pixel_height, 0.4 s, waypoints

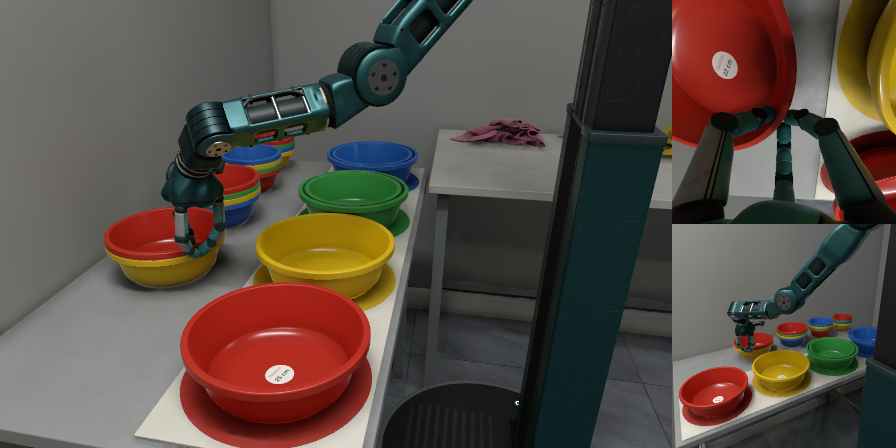R -246 414 841, -6 100 6, 69 9 -72, 10, tips 0 -21 153, 7 4 153, -10 6 152. Base. Camera 495, 0 40 91, 100 1 0

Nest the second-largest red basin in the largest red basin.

R196242088500500500490t500513495i487493491m515491492 B500500500
